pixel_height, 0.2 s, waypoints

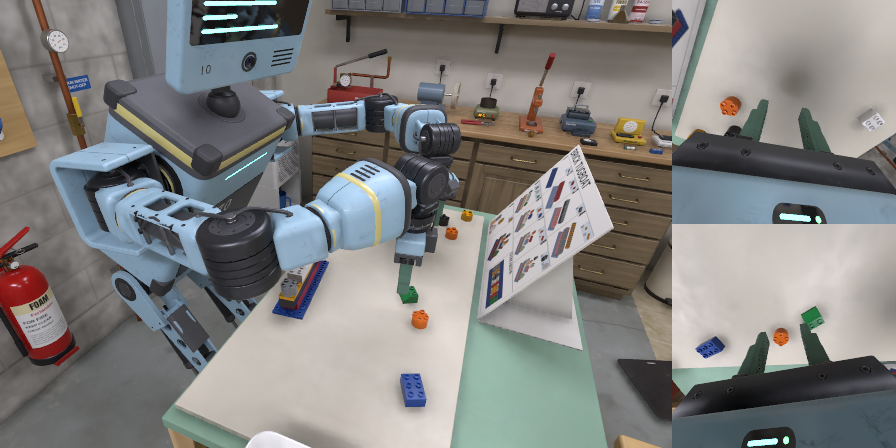R 143 468 575, -1 100 -1, 21 1 98, 44. L 235 483 824, -1 100 0, -100 -1 -2, 44. Base. Camera 571, 1 52 85, 100 -3 0

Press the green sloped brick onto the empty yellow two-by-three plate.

R407277088500483500500 L440218080500495499500 B499500500
